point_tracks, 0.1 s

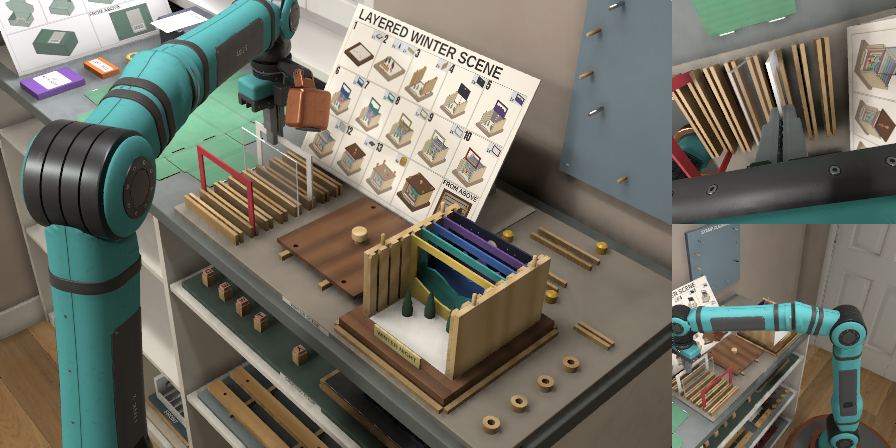R -107 -155 1518, 0 81 58, 76 -38 53, 2. Base. Camera 875, -1 -81 -58
0: (270.7, 72.1, 1.448)
1: (269.0, 136.7, 1.512)
2: (278.9, 132.7, 1.523)
base: (0.000, 0.000, 0.000)

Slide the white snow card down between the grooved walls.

0: (270.2, 62.8, 1.437)
1: (268.9, 128.1, 1.502)
2: (278.1, 124.4, 1.512)
